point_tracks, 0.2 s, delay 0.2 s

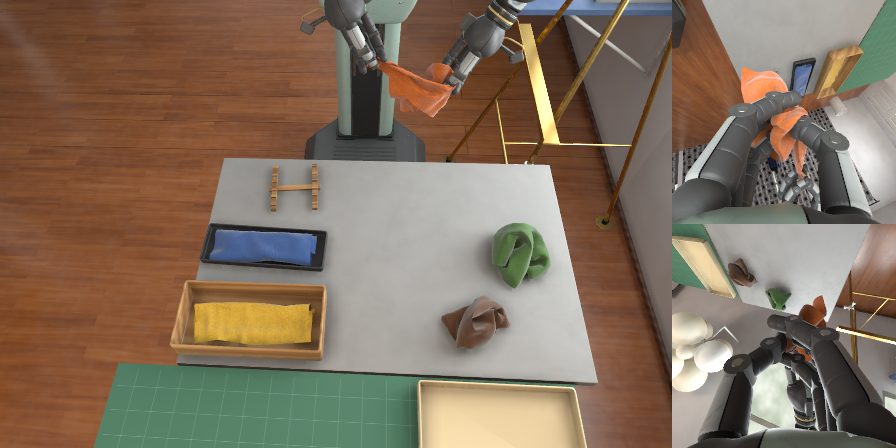R 72 -328 996, 50 72 48, 7 -58 81, 0, tips 0 -1 144, 23 -7 143, 0 13 149, -23 -4 143. L 237 -301 1053, -51 65 56, -13 58 -80, 0, tips 0 6 145, 23 8 143, 0 -11 150, -23 8 143. Base. Camera 1870, -4 -54 -84
0: (341.6, 3.5, 0.939)
1: (371.0, 60.9, 0.988)
2: (371.1, 57.8, 1.004)
3: (0.000, -0.001, 0.144)
4: (0.023, -0.007, 0.143)
5: (0.000, 0.013, 0.149)
6: (-0.023, -0.004, 0.143)
10: (485.5, 32.1, 0.986)
11: (447.2, 82.9, 1.045)
12: (446.7, 79.6, 1.061)
13: (0.000, 0.006, 0.145)
14: (0.023, 0.008, 0.143)
15: (0.000, -0.011, 0.150)
16: (-0.023, 0.008, 0.143)
base: (0.000, 0.000, 0.000)

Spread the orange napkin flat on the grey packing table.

0: (341.5, 3.4, 0.939)
1: (370.9, 60.9, 0.988)
2: (371.0, 57.7, 1.004)
3: (0.000, 0.013, 0.136)
4: (0.023, -0.008, 0.143)
5: (0.000, -0.003, 0.143)
6: (-0.023, -0.005, 0.143)
10: (485.7, 31.8, 0.985)
11: (447.4, 82.7, 1.044)
12: (446.9, 79.3, 1.060)
13: (0.000, -0.009, 0.137)
15: (0.000, 0.008, 0.142)
